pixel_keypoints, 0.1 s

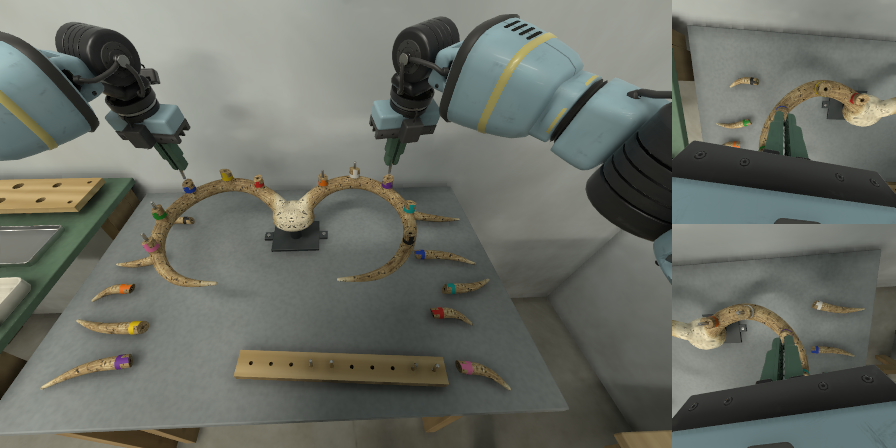R 116 -138 563, -6 53 84, 98 -14 16, 4. L -324 -125 554, 3 54 84, 99 10 -10, 4. Base. Head 0 46. Camera 536, 0 -70 -72

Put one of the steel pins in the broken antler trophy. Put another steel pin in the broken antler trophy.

R569327508550404507558402505 L307335507348411506340410505
